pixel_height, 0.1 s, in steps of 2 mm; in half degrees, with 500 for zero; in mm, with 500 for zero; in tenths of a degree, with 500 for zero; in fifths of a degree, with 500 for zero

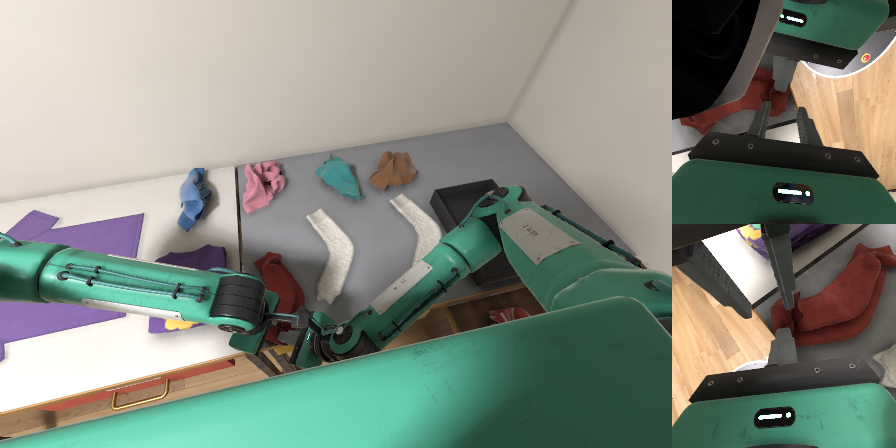R -117 692 179, -73 64 24, 31 -1 95, 0. L -149 645 176, 1 100 5, -29 5 -95, 39. Base. Head -12 54. Camera 1512, 0 81 59, 100 0 0

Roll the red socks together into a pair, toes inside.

R284336410 L264337431518500494500 B500500500
